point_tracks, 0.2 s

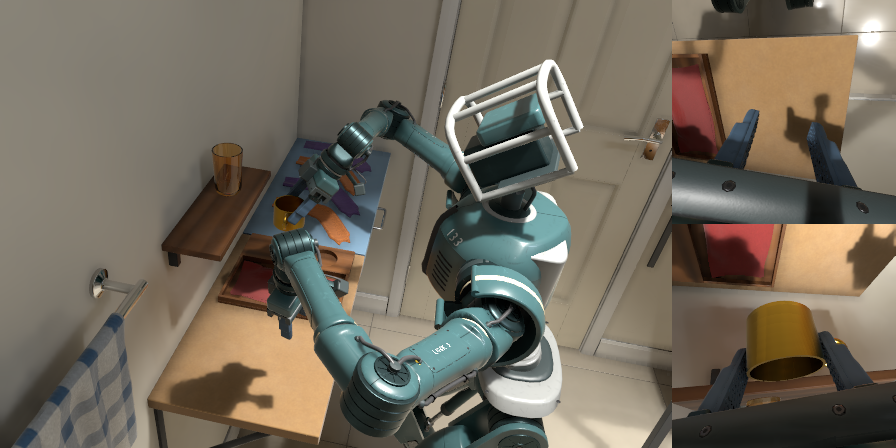R -98 -34 1277, -66 68 32, 20 58 -79, 68. L -79 185 1101, -4 69 73, -44 64 -63, 50. Base. Camera 992, 8 -82 -57
0: (326.3, 169.2, 1.238)
1: (288.0, 196.9, 1.312)
2: (293.7, 219.0, 1.242)
10: (292.5, 281.3, 1.014)
11: (284.4, 333.8, 1.079)
12: (302.3, 306.5, 1.123)
base: (0.000, 0.000, 0.000)

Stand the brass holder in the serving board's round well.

0: (333.5, 175.5, 1.287)
1: (296.6, 203.3, 1.356)
2: (302.4, 222.4, 1.295)
10: (292.6, 281.3, 1.014)
11: (284.4, 333.8, 1.079)
12: (302.3, 306.5, 1.123)
